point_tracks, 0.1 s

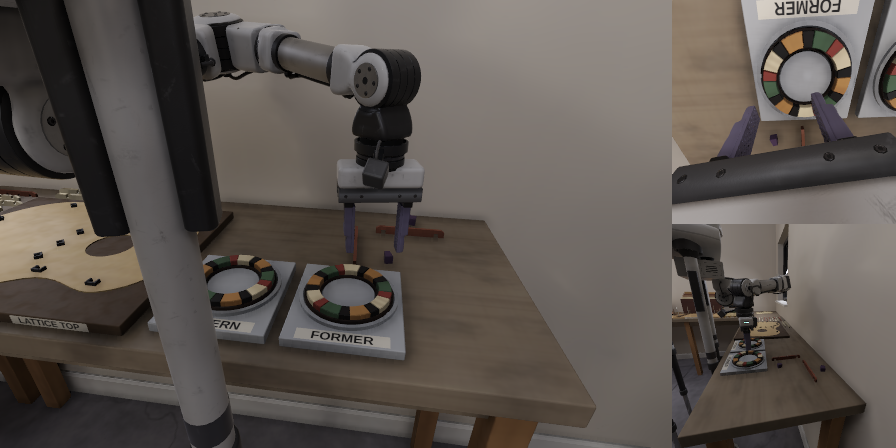R 57 28 514, -1 90 44, -100 1 -5, 62. Base. Camera 1220, 2 -90 -44
0: (378.8, 162.6, 0.461)
1: (400.8, 241.5, 0.516)
2: (345.7, 242.3, 0.512)
base: (0.000, 0.000, 0.000)

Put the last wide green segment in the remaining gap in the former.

0: (368.0, 137.4, 0.447)
1: (404.9, 221.6, 0.501)
2: (321.6, 222.4, 0.495)
